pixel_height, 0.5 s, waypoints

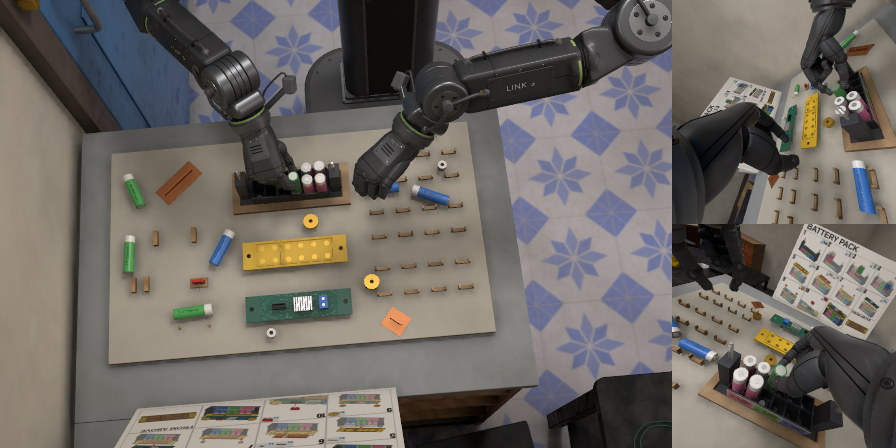R -143 1272 517, 34 94 0, 6 -2 -100, 6, tips 12 27 104, 13 53 105, 5 38 53, -9 36 47, -18 35 43. L -11 1222 478, -10 98 -20, 79 20 58, 11, tips 13 -23 105, 13 -56 106, 5 -37 62, -8 -34 55, -18 -33 50. Base. Camera 1364, -5 95 32, 100 6 0

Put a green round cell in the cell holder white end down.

R292179079502500499494t501509497i501492497m500500500r500500500l500499501 L371185141500500500501t500500500i500500500m500500500r500500500l500500500 B500500500
